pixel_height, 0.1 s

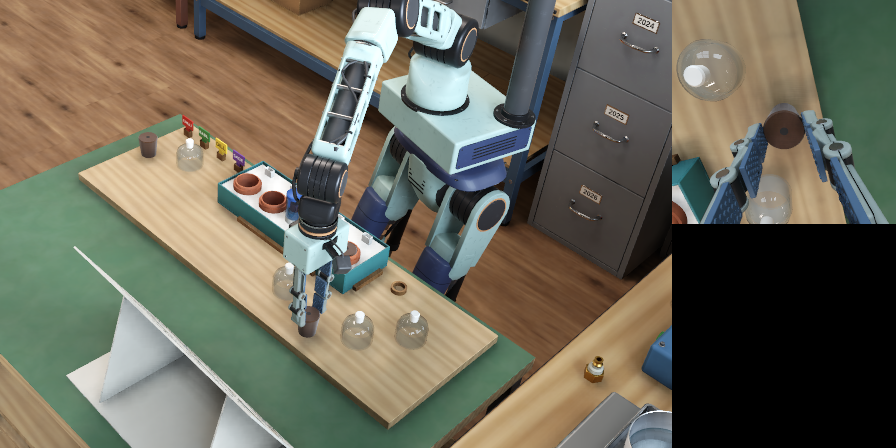R 54 1151 1180, 0 100 0, -70 0 -71, 38. Base. Camera 1230, 5 63 77, 100 -9 0

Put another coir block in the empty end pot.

R309302087500500500487 B500500500
